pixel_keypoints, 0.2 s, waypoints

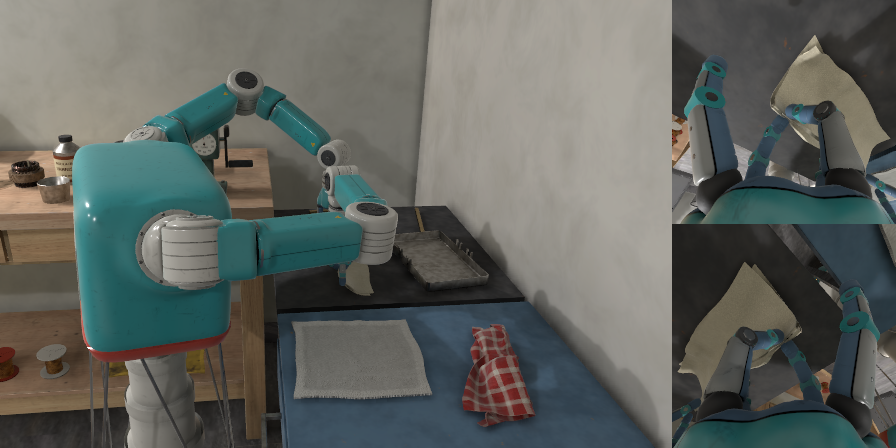R 8 100 1384, -3 92 39, -100 0 -9, 0, tips 0 -9 121, 75 0 122, 0 4 119, -76 0 121. L -9 19 1577, -2 92 38, 100 -1 8, 0, tips 0 12 120, 76 0 121, 0 -2 119, -85 0 118. Base. Camera 698, 3 -92 -39

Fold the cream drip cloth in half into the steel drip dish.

R492507506495575505486575505t500511494i500500500m500487491r500500500 L488461505489522505482522505t500490495i500500500m500513491r500500500
